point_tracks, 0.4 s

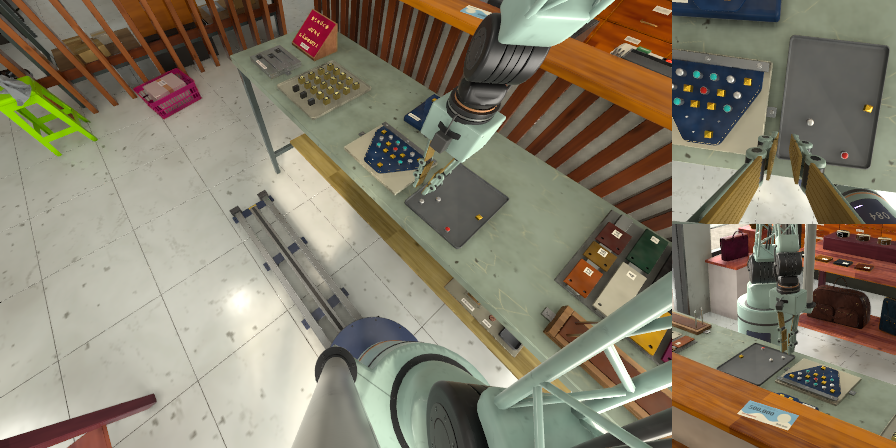R 257 -118 649, -1 44 90, 62 71 -34, 22. Camera 1457, 0 -45 -89
0: (441.6, 152.4, 0.541)
1: (418.3, 177.6, 0.656)
2: (429.2, 186.9, 0.642)

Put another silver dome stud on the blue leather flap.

0: (442.9, 164.3, 0.549)
1: (419.9, 187.8, 0.664)
2: (430.9, 197.1, 0.649)
